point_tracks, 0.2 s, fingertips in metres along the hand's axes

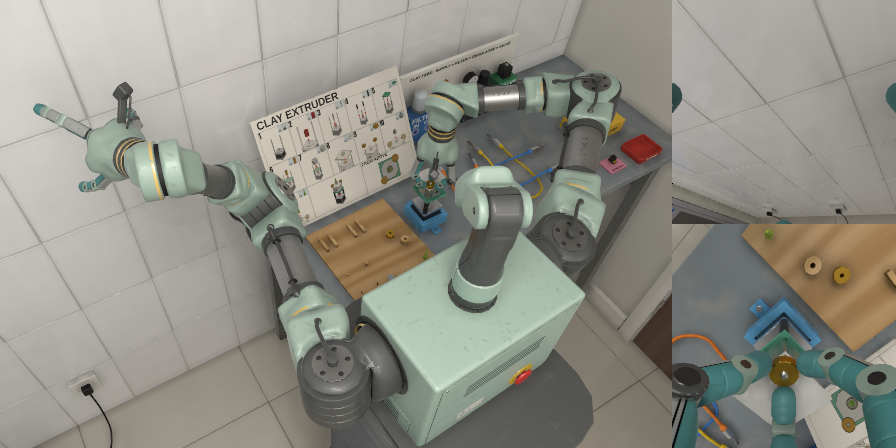R 224 -101 1441, -2 62 78, -74 -53 41, 21, tips 0 -18 147, 16 9 147, -17 9 147. L -403 -140 992, -70 -28 66, 68 -56 48, 142, tips 0 82 147, 71 -41 147, -71 -41 147. Base. Camera 1236, 1 -62 -78
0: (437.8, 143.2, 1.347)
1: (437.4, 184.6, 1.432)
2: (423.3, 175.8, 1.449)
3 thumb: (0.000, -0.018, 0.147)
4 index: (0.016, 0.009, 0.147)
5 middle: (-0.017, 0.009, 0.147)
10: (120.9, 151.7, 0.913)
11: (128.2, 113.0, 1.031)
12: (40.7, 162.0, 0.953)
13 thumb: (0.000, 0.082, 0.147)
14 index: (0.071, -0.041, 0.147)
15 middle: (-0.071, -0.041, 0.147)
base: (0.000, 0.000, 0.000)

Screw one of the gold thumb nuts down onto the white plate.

0: (437.7, 143.3, 1.348)
1: (436.3, 183.9, 1.434)
2: (424.3, 176.7, 1.448)
3 thumb: (0.000, -0.016, 0.147)
4 index: (0.010, 0.006, 0.147)
5 middle: (-0.014, 0.008, 0.146)
10: (121.0, 151.6, 0.913)
11: (128.3, 112.9, 1.031)
12: (40.9, 161.9, 0.953)
